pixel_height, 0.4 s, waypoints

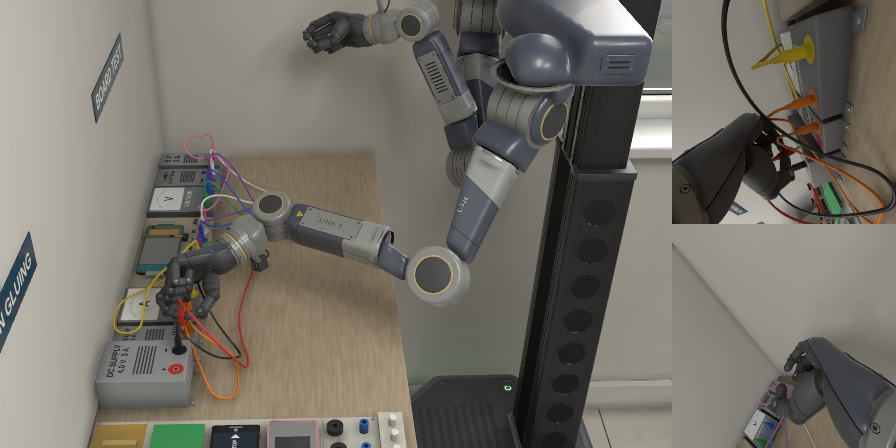R -58 668 1662, -88 42 -22, -24 0 97, 10, tips 18 29 107, 18 65 108, 7 43 74, -10 40 66, -21 39 59. L -245 912 1102, -17 42 -89, 99 3 -17, 0, tips 18 -36 106, 18 -57 108, 7 -45 63, -10 -43 56, -22 -42 51. Base. Camera 999, 0 55 84, 100 -1 0

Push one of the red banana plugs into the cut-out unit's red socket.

R303043332t500500500i500500500m500500500l500500499 L179328068491500494501t501495498i501506497m500500500r500501500l500500500 B500500500
